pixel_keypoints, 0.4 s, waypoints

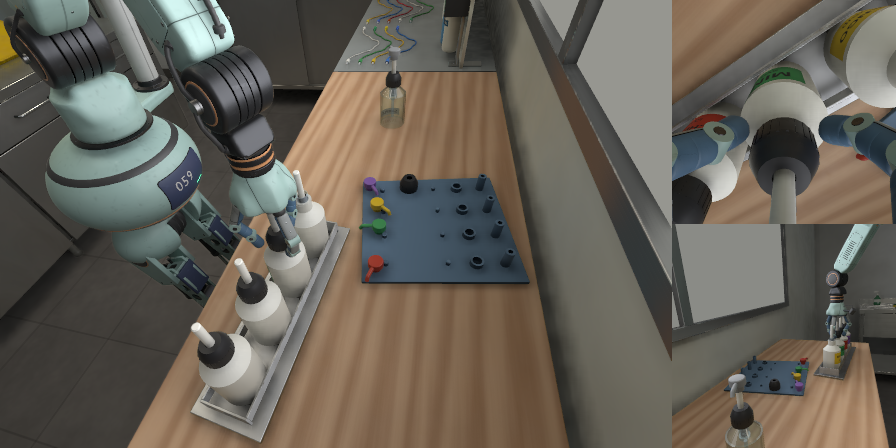R -95 22 546, 9 68 73, 99 -16 2, 53, tips 0 -34 147, 30 17 147, -30 17 146. Base. Camera 556, -10 -67 -73

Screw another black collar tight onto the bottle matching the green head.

R424435501428533478457502522t500507500i495497500m504498501
